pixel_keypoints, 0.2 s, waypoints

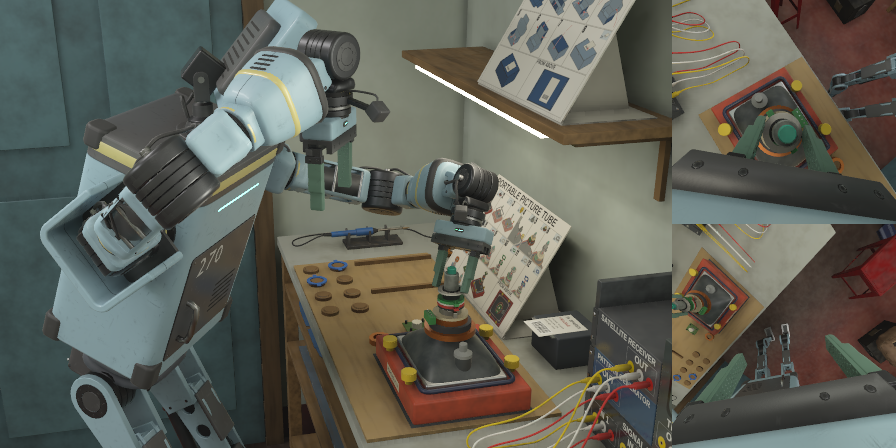R -7 -52 1312, 2 94 34, -34 33 -88, 110. L 229 120 1695, -25 96 -9, -84 -17 52, 51. Base. Camera 926, -2 -94 -34

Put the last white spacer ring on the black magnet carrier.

L627503500599584499627593502
